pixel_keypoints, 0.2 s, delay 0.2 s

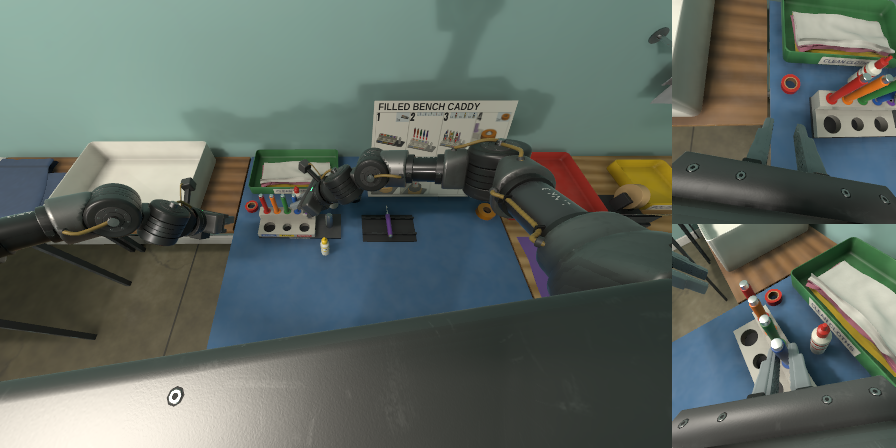R -118 -62 743, -66 15 73, 35 -81 48, 13. L -317 -15 705, 13 -6 99, 98 18 -12, 28. Camera 703, 0 -51 -86

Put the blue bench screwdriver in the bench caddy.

R485454504457477500463460506
